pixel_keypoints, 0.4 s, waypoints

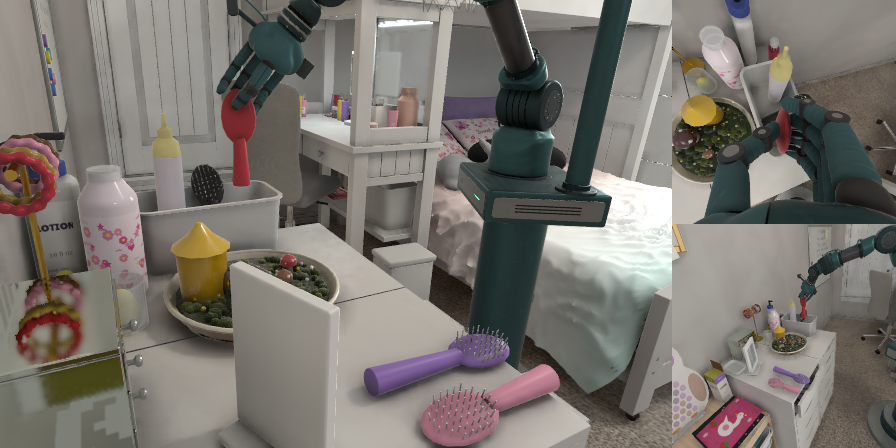R -174 -225 818, -65 71 29, -16 -49 85, 6, tips 0 -13 143, 35 5 144, 12 12 147, -12 11 146, -35 6 145. Camera 384, 3 -94 -35

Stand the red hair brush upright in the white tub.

R444304534404382535404377529t500510496i500500500m500490496r500493497l500497498
